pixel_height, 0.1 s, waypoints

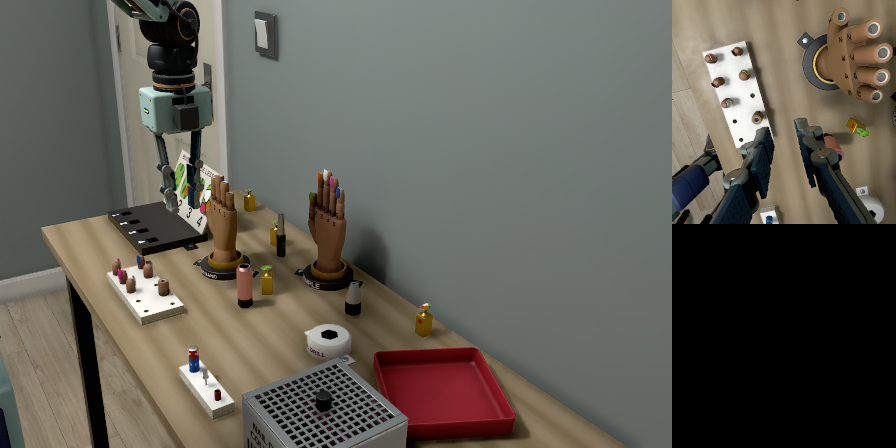R -242 395 998, 0 100 1, 81 -1 58, 25. Base. Camera 575, 1 40 92, 100 -3 0

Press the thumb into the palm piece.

R170213156499500500500 B500500500
